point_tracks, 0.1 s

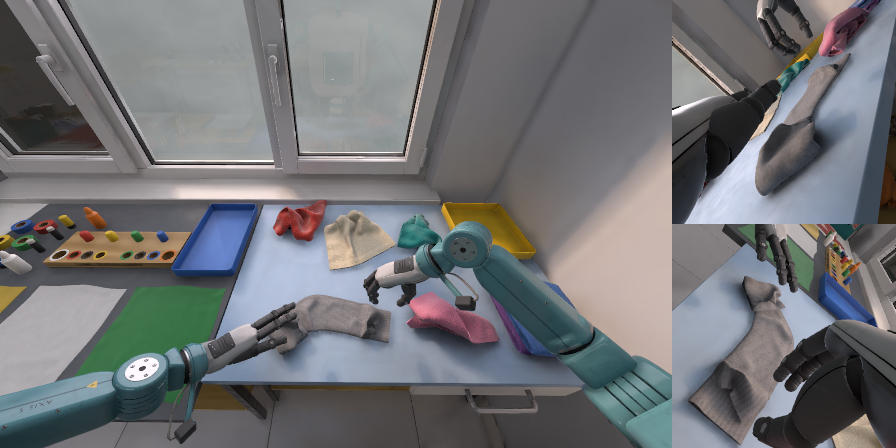R 117 171 549, 0 73 68, -98 -14 15, 40, tips 15 19 124, 21 74 125, 4 75 126. L -159 276 546, 32 47 82, -68 71 -15, 29, tips 56 -104 74, 27 -143 96, 4 -154 102. Base. Head 0 43. Camera 1302, 0 -73 -68
0: (396.1, 266.3, 0.468)
1: (400.5, 301.3, 0.545)
2: (373.7, 296.3, 0.554)
3: (0.015, 0.019, 0.124)
4: (0.021, 0.074, 0.125)
5: (0.004, 0.075, 0.126)
10: (227.8, 342.3, 0.447)
11: (256.1, 354.6, 0.542)
12: (272.1, 337.3, 0.549)
13: (0.056, -0.104, 0.074)
14: (0.027, -0.143, 0.096)
15: (0.004, -0.154, 0.102)
base: (0.000, 0.000, 0.000)
head: (0.001, 0.749)

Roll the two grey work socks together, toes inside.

0: (396.1, 266.2, 0.468)
1: (400.5, 301.2, 0.545)
2: (373.8, 296.2, 0.554)
3: (0.015, 0.020, 0.124)
5: (0.004, 0.074, 0.126)
10: (228.9, 327.3, 0.430)
11: (255.7, 344.5, 0.524)
12: (272.8, 326.8, 0.533)
